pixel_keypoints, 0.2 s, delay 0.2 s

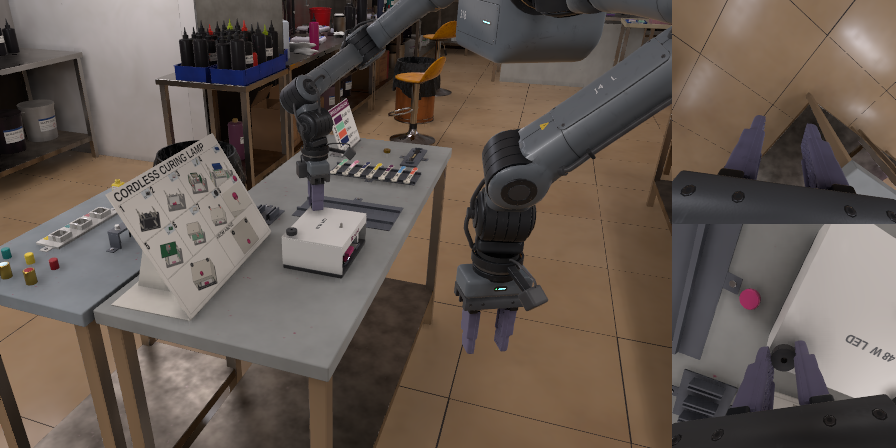R -52 -54 1453, 0 90 44, 29 42 -86, 25. L 222 174 843, 0 90 44, -99 5 -11, 40. Base. Camera 693, 0 -90 -44

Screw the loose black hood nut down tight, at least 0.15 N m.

R478401500482461503476473497 L657569500627674500666670500 B500500500
